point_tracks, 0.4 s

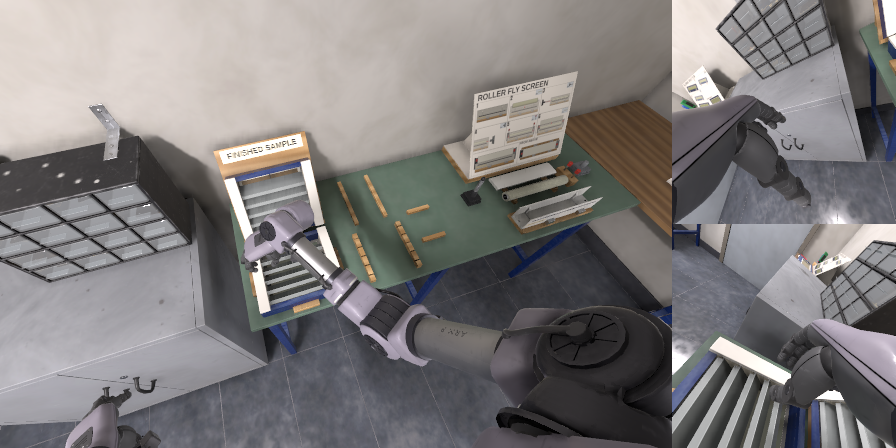R -203 117 836, -4 53 85, -98 16 -14, 36, tips 14 22 125, 23 73 126, 5 73 125, -11 40 66, -27 37 59. L -378 378 554, 0 53 85, 74 57 -35, 96, tips 15 12 123, 26 -105 124, 5 -106 125, -16 -106 122, -40 -102 103. Base. Head -48 58. Camera 887, 0 -53 -85
0: (255.5, 244.4, 0.735)
1: (273.5, 262.4, 0.840)
2: (253.5, 265.9, 0.832)
3: (0.014, 0.022, 0.125)
4: (0.023, 0.073, 0.126)
5: (0.005, 0.073, 0.125)
6: (-0.011, 0.040, 0.066)
7: (-0.027, 0.037, 0.059)
10: (89.1, 427.0, 0.452)
11: (150.4, 449.1, 0.533)
12: (119.5, 399.2, 0.575)
13: (0.015, 0.012, 0.123)
14: (0.026, -0.105, 0.124)
15: (0.005, -0.106, 0.125)
16: (-0.016, -0.106, 0.122)
17: (-0.040, -0.102, 0.103)
base: (0.000, 0.000, 0.000)
head: (-0.838, 1.013)

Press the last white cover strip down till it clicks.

0: (294.3, 229.3, 0.735)
1: (308.2, 250.4, 0.839)
2: (287.8, 251.1, 0.836)
3: (0.015, 0.021, 0.125)
4: (0.023, 0.074, 0.126)
6: (-0.012, 0.040, 0.065)
7: (-0.027, 0.038, 0.059)
10: (90.0, 426.6, 0.453)
11: (151.0, 448.7, 0.534)
12: (120.1, 398.9, 0.575)
head: (-0.836, 1.013)
